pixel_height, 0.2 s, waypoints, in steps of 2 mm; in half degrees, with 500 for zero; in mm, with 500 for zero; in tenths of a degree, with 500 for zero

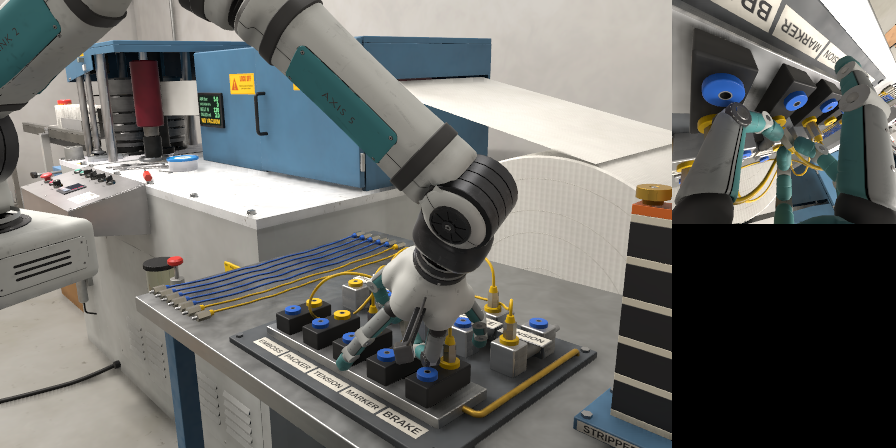R 80 318 664, -16 79 59, -20 -61 76, 21, tips 0 -15 131, 89 -29 145, 12 16 134, -12 16 134, -89 -29 145. Base. Camera 1189, -1 26 97, 100 3 0

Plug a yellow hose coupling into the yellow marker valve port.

R407332434500500500484t500503497i500500500m495493495r505493495l500500500 B500500500
